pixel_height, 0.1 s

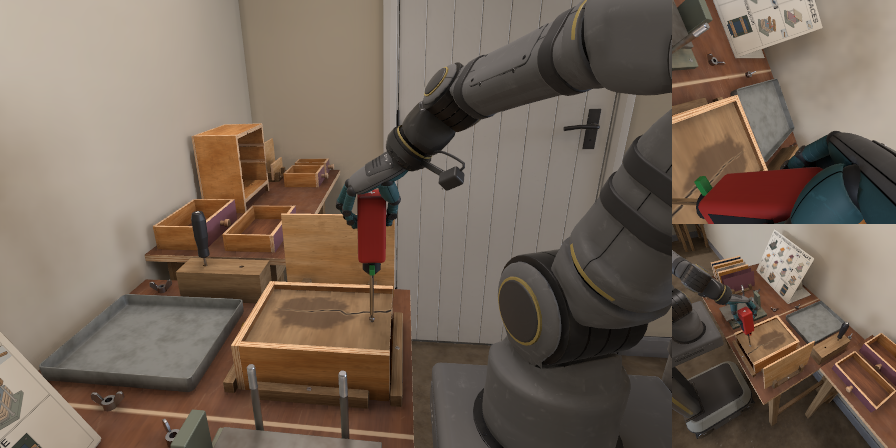R 41 224 588, 2 92 38, -100 0 5, 36, tips 13 12 104, 17 60 105, 3 61 105. Base. Camera 479, -2 36 93, 100 4 0

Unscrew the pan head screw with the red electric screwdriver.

R368220254499500500485t505525495i500485497m501492498 B500500500
